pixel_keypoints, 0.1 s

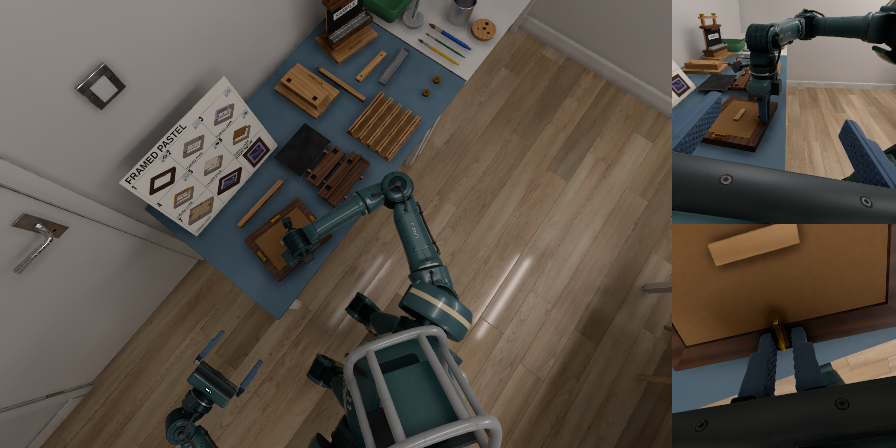R -104 100 1127, -1 25 97, 76 -63 16, 16. L -242 316 878, 60 -76 26, 78 63 5, 110. Base. Camera 1154, 0 -24 -97

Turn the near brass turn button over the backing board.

R463535496 L370749500 B500500500
